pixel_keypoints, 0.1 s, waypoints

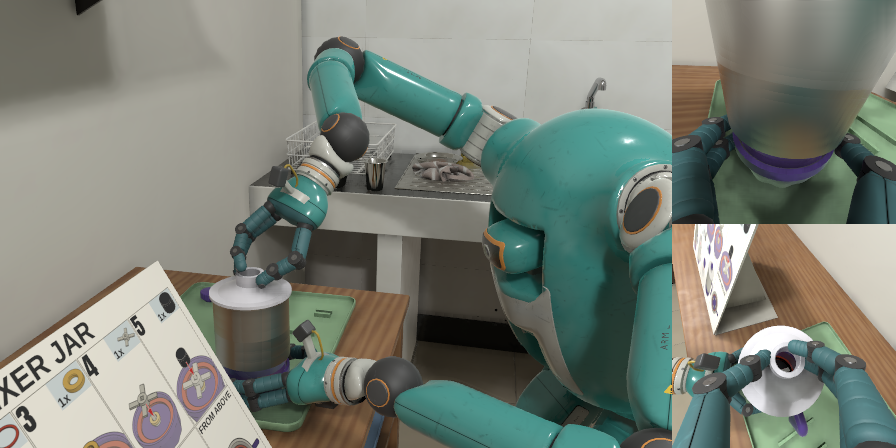R -114 64 880, -54 81 -23, -78 -38 50, 24, tips 0 -22 145, 12 12 144, -12 27 148. L -113 211 925, -78 6 63, 58 -32 75, 96, tips 0 58 146, 12 -56 147, -12 -54 147. Base. Camera 533, 0 -95 -32

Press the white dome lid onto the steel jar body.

R465460499429575498405554500t500499500i500500500m500502500 L485729500444693494398746506t500472500i500522500m500520500 B501500500
